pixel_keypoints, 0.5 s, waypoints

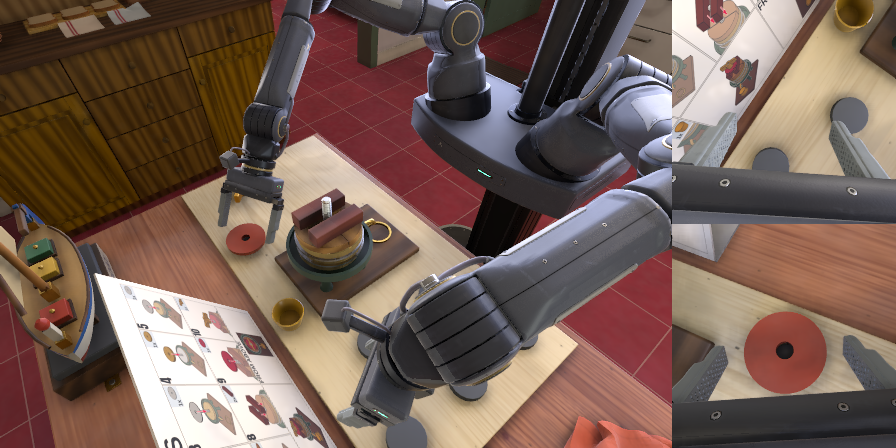R -190 11 794, -23 95 22, -91 -29 31, 110. L 34 202 486, -31 52 80, 40 -69 60, 88. Camera 640, -4 -67 -74

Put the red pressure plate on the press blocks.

R419433505427525513391506497 L567698500
